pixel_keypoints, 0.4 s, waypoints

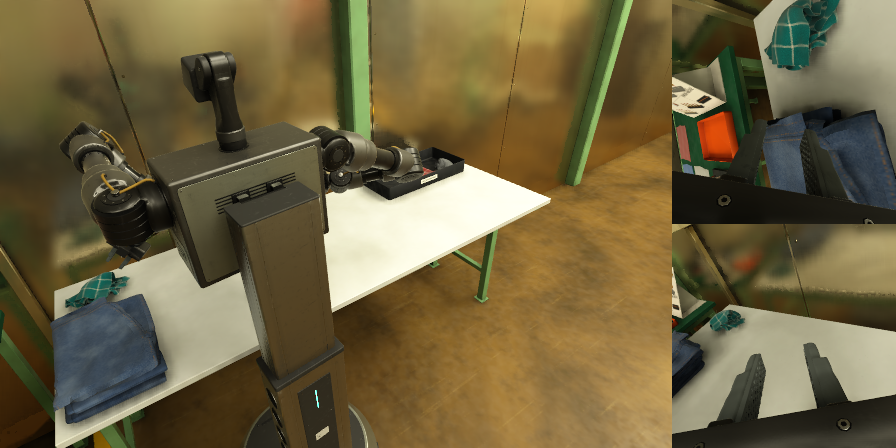R -247 -100 1436, -88 21 43, 31 -45 84, 38. L -711 121 1276, -66 62 43, 75 57 33, 33. Base. Camera 964, -7 -84 -54

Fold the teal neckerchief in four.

R459446500 L295522554286562546270551544 B500500500
